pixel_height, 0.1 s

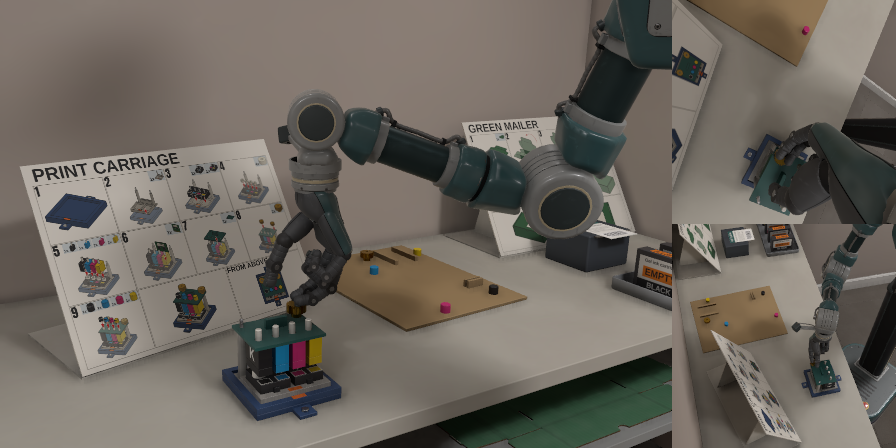R -61 318 858, -56 80 -21, 74 60 30, 31, tips 15 24 124, 24 70 125, 7 70 125, -10 40 66, -21 39 60. Base. Camera 445, 0 26 97, 100 -1 0

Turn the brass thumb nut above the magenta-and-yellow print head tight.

R286290121499504499506t500500500i500506501m500505502r500500500l500500500 B500500500
